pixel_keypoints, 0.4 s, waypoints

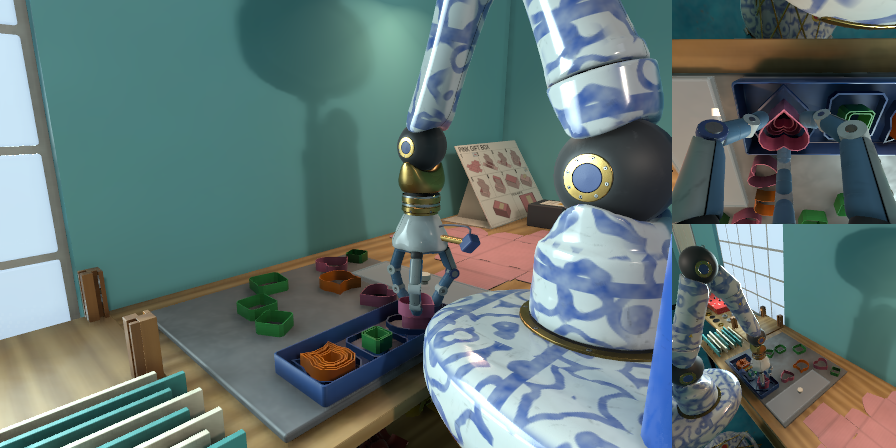R 138 126 718, 3 97 23, -98 7 -19, 41, tips 0 -28 146, 24 14 146, -25 14 147. Base. Camera 354, -3 -97 -23

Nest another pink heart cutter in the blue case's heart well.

R583513504595615502568620506t500506498i491496497m510494497
